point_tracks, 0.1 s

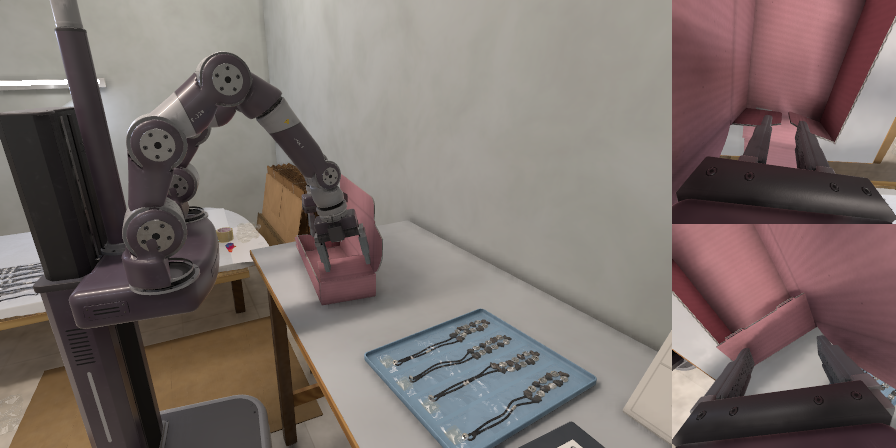R 27 90 920, 25 89 38, 97 -21 -16, 88. L -52 23 1221, 4 94 35, -96 13 -25, 34. Base. Camera 503, -3 -94 -34
0: (333.5, 215.8, 0.874)
1: (324.7, 264.6, 0.928)
2: (368.2, 255.9, 0.911)
10: (316.8, 194.1, 1.180)
11: (310.5, 231.3, 1.215)
12: (327.0, 229.0, 1.228)
base: (0.000, 0.000, 0.000)

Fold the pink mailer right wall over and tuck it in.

0: (330.8, 223.0, 0.884)
1: (323.7, 269.2, 0.946)
2: (366.0, 262.6, 0.918)
10: (316.9, 196.3, 1.183)
11: (310.2, 233.3, 1.217)
12: (326.8, 231.1, 1.231)
